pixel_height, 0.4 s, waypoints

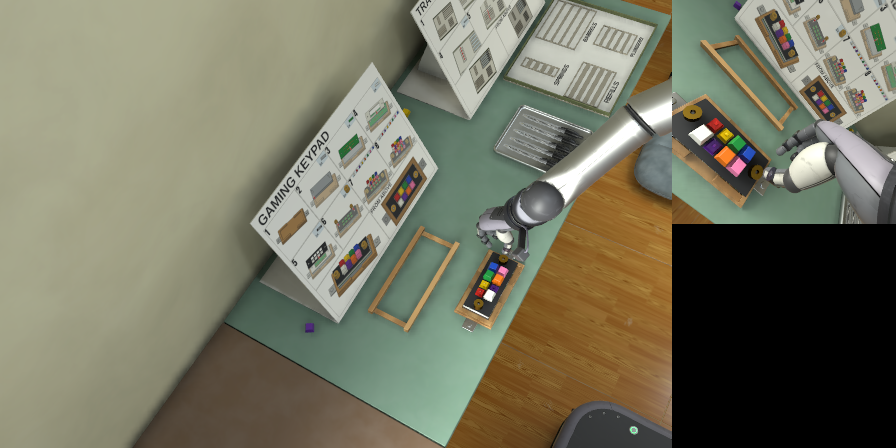R 187 1241 694, 16 98 -11, -81 20 55, 11, tips 13 22 105, 13 56 105, 5 36 62, -8 34 56. Base. Camera 1312, -9 85 52, 99 10 0

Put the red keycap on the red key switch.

R550190070511511514499t500501500i500500500m500500500r500500500 B500500500
